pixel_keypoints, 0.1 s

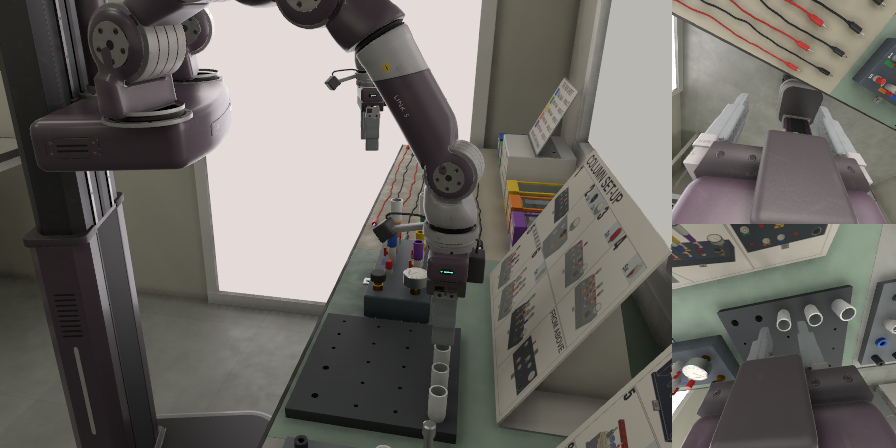R 149 141 770, 2 93 38, -23 37 -90, 38. L 77 -195 1288, 1 92 38, 6 38 -92, 94. Base. Camera 1297, -1 -92 -38

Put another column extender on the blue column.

R609564516605663515603697516 L533294500 B500500500
